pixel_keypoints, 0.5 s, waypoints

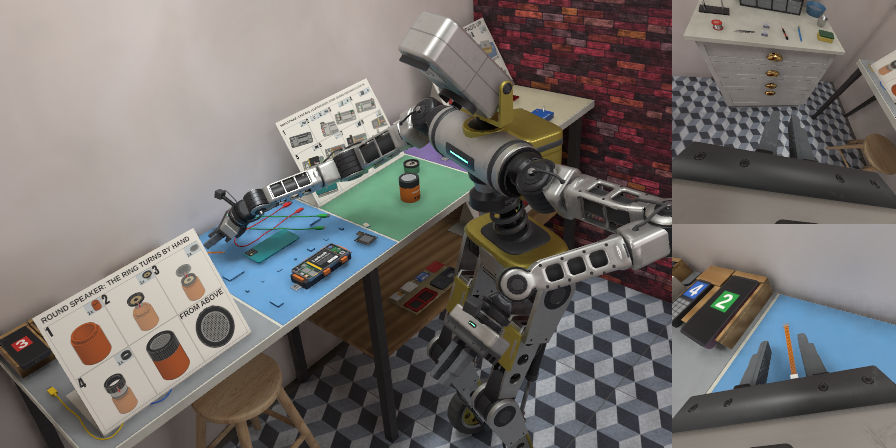R -373 48 2042, -71 53 47, 14 -55 83, 38. L 188 270 1218, -61 79 3, -49 -41 77, 14. Base. Camera 1125, -13 -84 -53

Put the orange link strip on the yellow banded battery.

R400494503371534504378517503 L646646500 B500500500
